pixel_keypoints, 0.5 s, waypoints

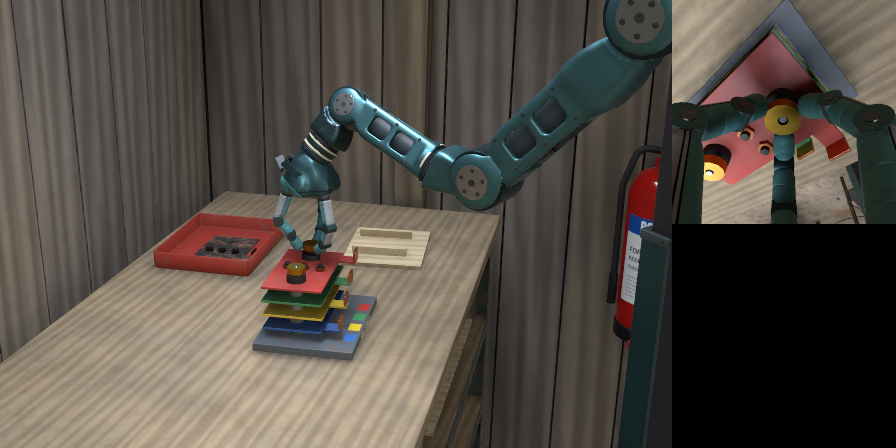R -42 32 1588, 1 94 35, 99 -4 9, 27, tips 0 -23 151, 19 11 152, -19 11 152. Base. Camera 1555, 0 -94 -34

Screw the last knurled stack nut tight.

R474426500467531493480522506t500505498i491495496m509495496 B500500500
